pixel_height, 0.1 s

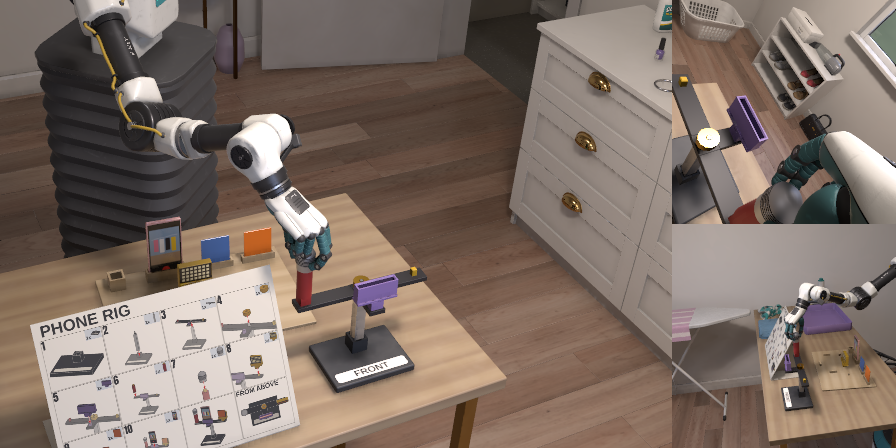R 3 1100 1439, 0 100 0, 85 0 -52, 29, tips 15 25 124, 24 69 125, 5 68 125, -10 41 59, -21 40 54. Base. Camera 1373, 3 58 81, 100 -5 0

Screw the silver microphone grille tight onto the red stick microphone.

R304256274499553500485t502519494i498489497m500492497r500501498l500501499 B500500500
